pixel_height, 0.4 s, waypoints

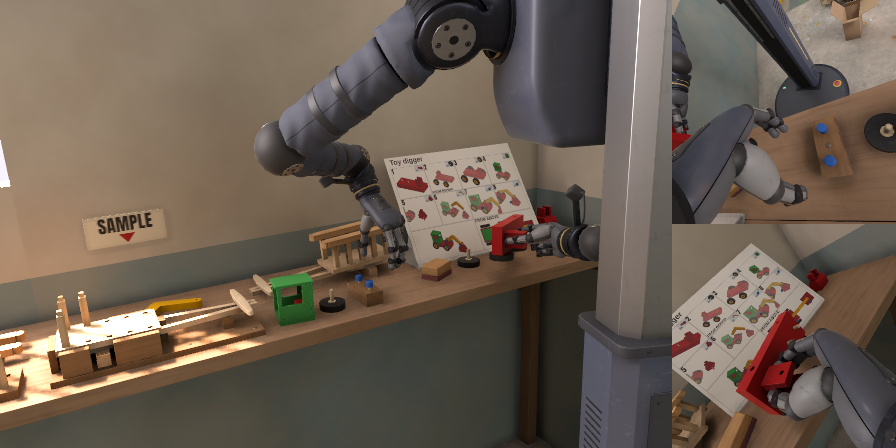R 383 349 1171, -80 26 55, 57 3 82, 24, tips 16 26 124, 24 65 125, 7 65 126, -10 43 56, -22 42 51. L 71 359 1128, -10 99 9, -68 -13 72, 74, tips 15 -2 125, 24 -91 125, 6 -92 125, -10 -40 66, -22 -40 60. Base. Camera 443, -2 24 97, 100 7 0

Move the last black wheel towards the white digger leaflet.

R513237094500500500485t503535486i497482494m498484493r500500500l500500500 L330282056487547491499t500500500i500499500m500500500r500500500l500500500 B500500500
